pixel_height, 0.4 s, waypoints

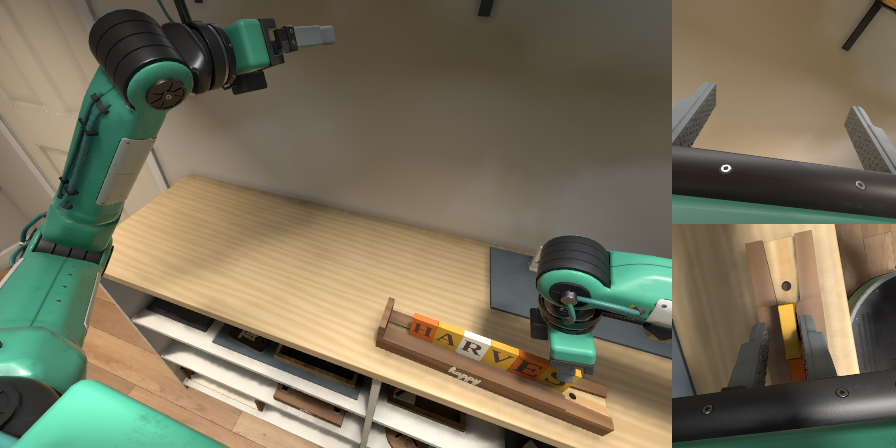R 366 493 220, 33 93 -14, -40 0 -92, 27. L -57 97 496, 66 7 75, 73 -32 -61, 110. Base. Camera 590, 0 66 75, 100 0 0

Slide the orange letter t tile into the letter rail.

R580327138500478500500 L295046494 B500500500
